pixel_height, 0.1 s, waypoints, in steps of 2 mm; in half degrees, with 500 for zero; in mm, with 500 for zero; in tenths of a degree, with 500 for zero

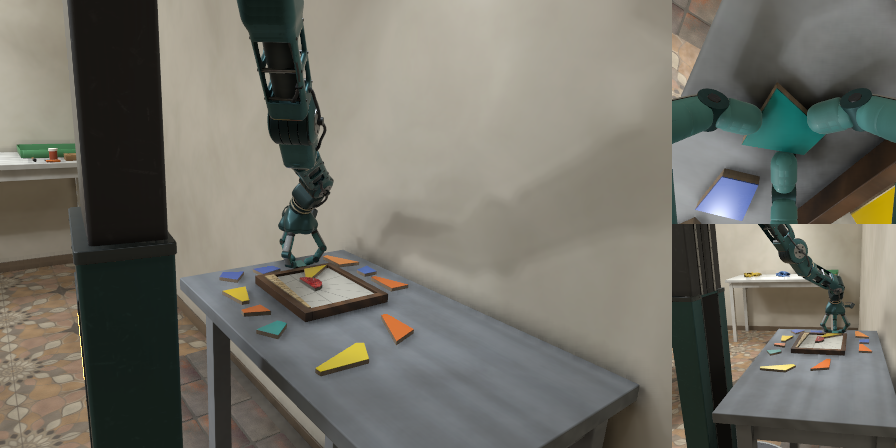R -83 425 1212, 0 100 0, 62 0 -78, 33, tips 0 -25 136, 22 13 137, -22 13 137. Base. Camera 1230, 1 25 97, 100 -4 0

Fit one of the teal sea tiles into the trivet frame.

R296263404500501500485t500503499i495497498m505497498
